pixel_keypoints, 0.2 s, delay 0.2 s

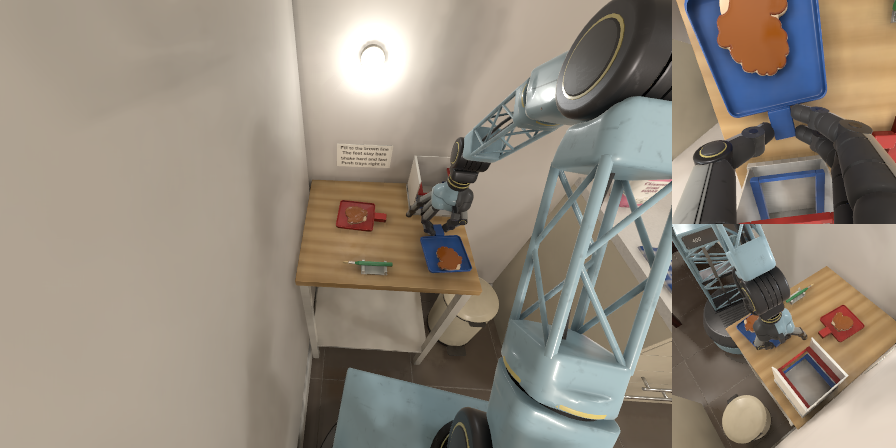R 332 3 977, -4 65 76, -97 -20 11, 25, tips 0 -24 175, 30 16 176, 0 24 178, -30 94 176. Camera 811, 0 -64 -77

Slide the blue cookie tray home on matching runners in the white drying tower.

R615462474607505475598500478t500522492i500487495m500474490r500500500
